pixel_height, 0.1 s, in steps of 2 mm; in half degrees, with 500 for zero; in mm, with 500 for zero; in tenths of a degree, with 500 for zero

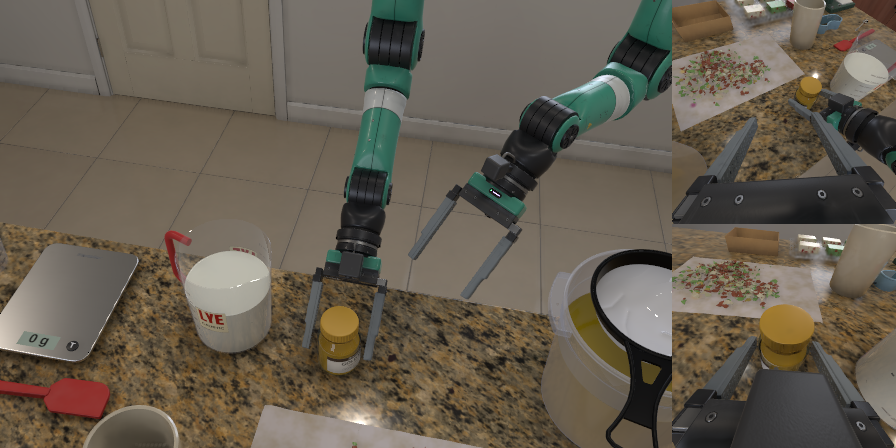R 14 815 571, -19 52 -83, -98 0 22, 80. L 157 693 613, -56 68 -48, -74 -15 65, 80. Base. Camera 1765, 1 70 71, 100 -1 0

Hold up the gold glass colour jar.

R337345475500500500460 L441269536 B500500500
